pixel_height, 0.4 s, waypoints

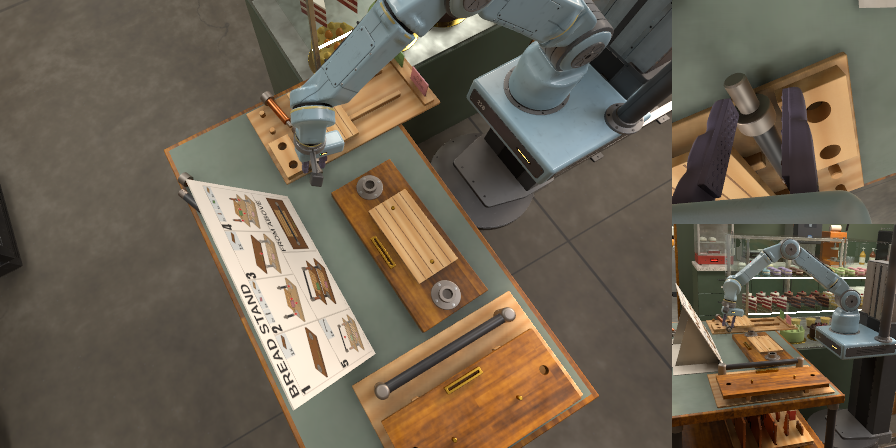R -108 796 410, -17 98 -14, -90 -21 -38, 32. Base. Camera 853, -5 95 32, 100 5 0

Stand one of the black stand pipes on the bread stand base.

R312167046502494501494 B500500500
